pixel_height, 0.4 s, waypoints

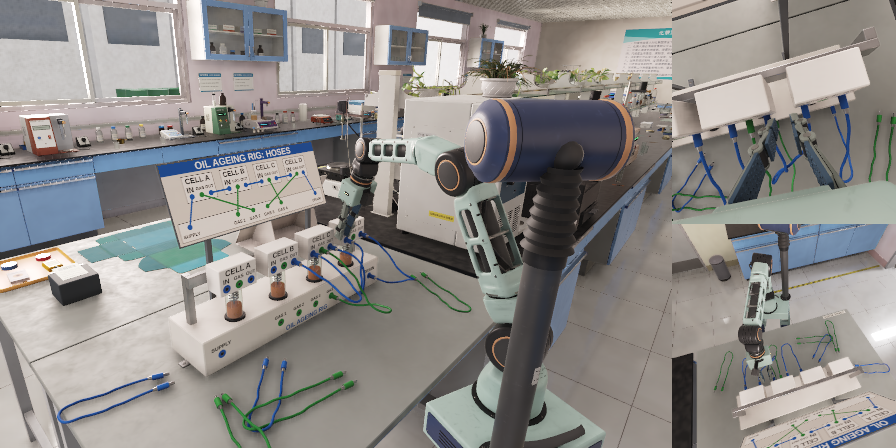R 31 469 1214, -23 94 25, 68 -3 73, 24. Base. Camera 727, 1 34 94, 100 -2 0

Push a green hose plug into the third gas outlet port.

R368220271508510499506 B500500500
